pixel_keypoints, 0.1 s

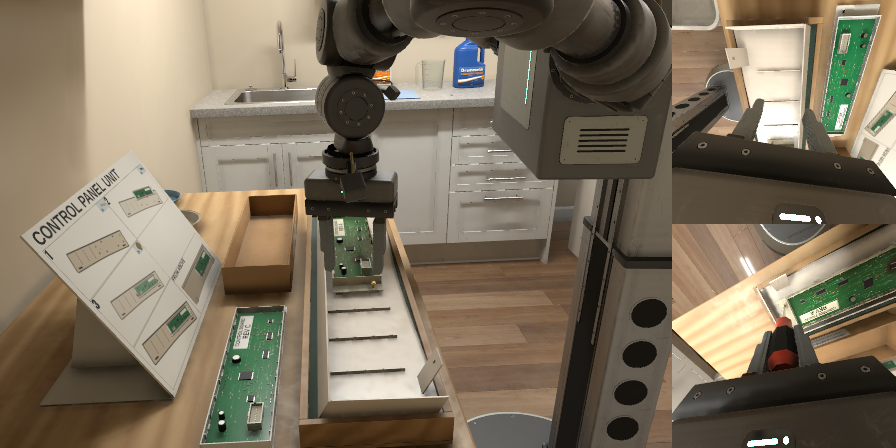R 48 -164 1192, 5 92 39, -18 39 -90, 28. L 24 50 699, 4 92 38, -97 -5 22, 55. Base. Camera 516, -3 -92 -38

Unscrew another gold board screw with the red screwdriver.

R519310499521388489520391510 L514427500 B500500500
